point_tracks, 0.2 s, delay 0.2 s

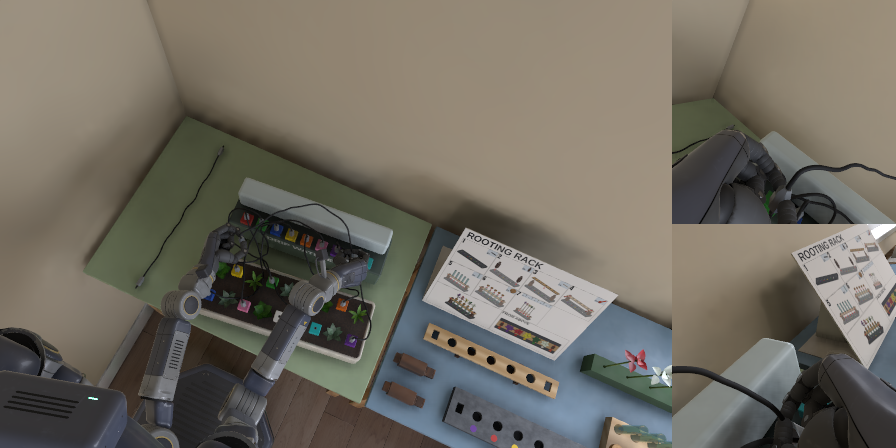R 45 73 1399, 0 -48 88, 100 6 4, 0, tips 19 40 105, 20 51 106, 7 45 63, -10 42 56, -22 42 51. L -229 38 1289, 78 -20 59, 43 86 -29, 2, tips 19 -35 106, 18 -58 107, 6 -45 63, -10 -43 56, -22 -42 50. Base. Camera 1477, 8 -35 -93
0: (352.8, 274.3, 1.293)
1: (347.7, 249.3, 1.398)
2: (354.9, 249.7, 1.399)
3: (0.019, 0.040, 0.105)
4: (0.020, 0.051, 0.106)
5: (0.007, 0.045, 0.063)
6: (-0.010, 0.042, 0.056)
7: (-0.022, 0.042, 0.051)
10: (200.1, 248.6, 1.219)
11: (246.2, 241.7, 1.286)
12: (243.0, 234.3, 1.292)
13: (0.019, -0.035, 0.106)
14: (0.018, -0.058, 0.107)
15: (0.006, -0.045, 0.063)
16: (-0.010, -0.043, 0.056)
17: (-0.022, -0.042, 0.050)
base: (0.000, 0.000, 0.000)

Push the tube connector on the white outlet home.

0: (357.9, 275.8, 1.307)
1: (348.0, 252.3, 1.412)
2: (355.1, 251.9, 1.414)
3: (0.023, 0.067, 0.085)
4: (0.026, 0.026, 0.084)
6: (-0.010, 0.043, 0.056)
10: (201.3, 248.3, 1.220)
11: (247.2, 241.2, 1.288)
12: (244.2, 234.4, 1.294)
13: (0.019, -0.041, 0.103)
14: (0.019, -0.051, 0.104)
15: (0.006, -0.044, 0.062)
16: (-0.011, -0.043, 0.055)
